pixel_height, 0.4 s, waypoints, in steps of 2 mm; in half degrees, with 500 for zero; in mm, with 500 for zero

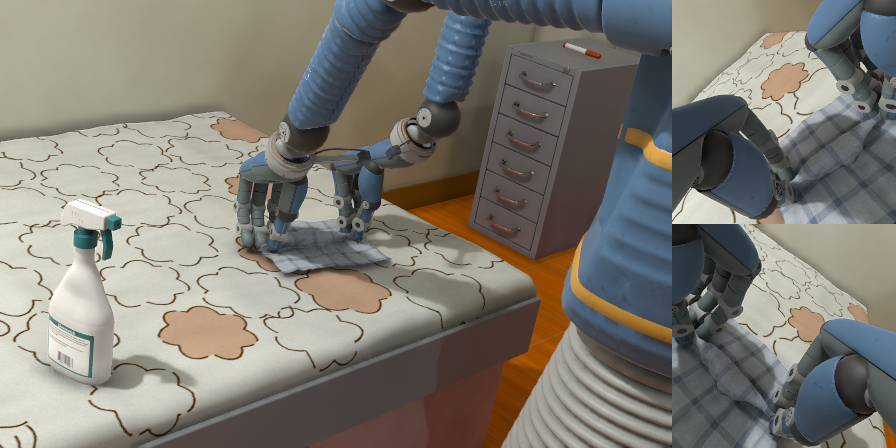R 153 826 1879, 1 100 -1, -72 1 70, 0, tips 27 59 200, 38 80 200, 8 78 198, -22 81 194. L -2 827 1775, 0 100 0, 37 0 -93, 0, tips 28 -68 197, 37 -92 199, 6 -82 200, -22 -82 194. Camera 1303, 6 40 91, 99 -14 0

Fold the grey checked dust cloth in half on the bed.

R352207260501500500500t503535487i498485493m500495497r500500500 L276217260t501475490i499512496m501509495r500500500
